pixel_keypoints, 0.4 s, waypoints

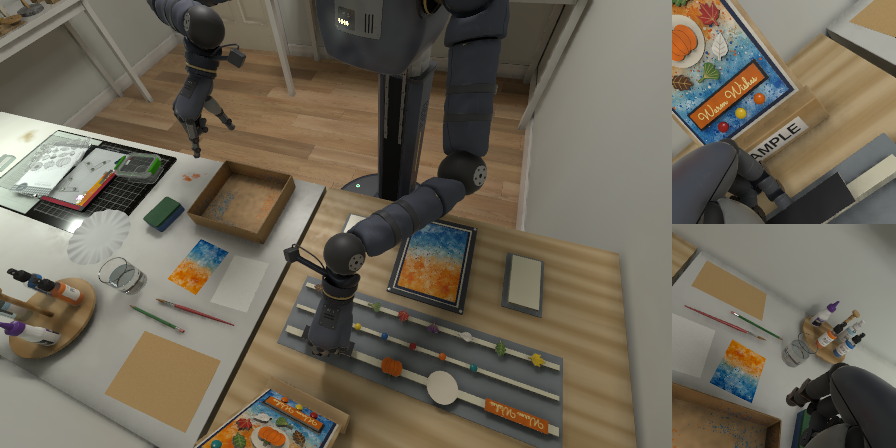R -286 -197 727, 11 55 83, -60 70 -38, 65, tips 15 -8 124, 15 99 126, 6 44 74, -10 40 66, -21 39 59. L -16 240 652, 11 57 82, 36 -79 50, 12, tips 15 -28 125, 15 -67 126, 6 -44 69, -10 -40 61, -21 -39 55. Base. Camera 705, -11 -55 -83

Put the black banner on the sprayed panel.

R351304500391356502362390498t500501500i500504499m500500500r500500499l500500500 L513597521518624513515638523t500493498i501507499m500500498r500498498l500498498
